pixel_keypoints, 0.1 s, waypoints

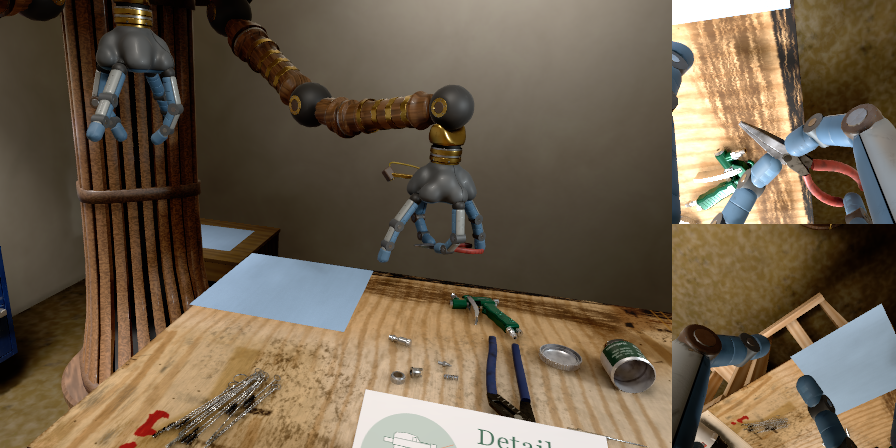R -357 -164 881, -7 95 30, 99 9 -5, 45, tips 0 -33 178, 145 0 159, 0 32 179, -145 0 159. L 199 53 985, -5 95 30, -40 -29 87, 12, tips 0 15 161, 116 0 177, 0 -16 161, -116 0 176. Camera 1269, 5 -95 -30

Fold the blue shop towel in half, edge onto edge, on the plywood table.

R339262525330361537354366513t500500500i502500499m500500500r498500499 L626439555616518548622522560t500489492i500500500m500518487r500500500
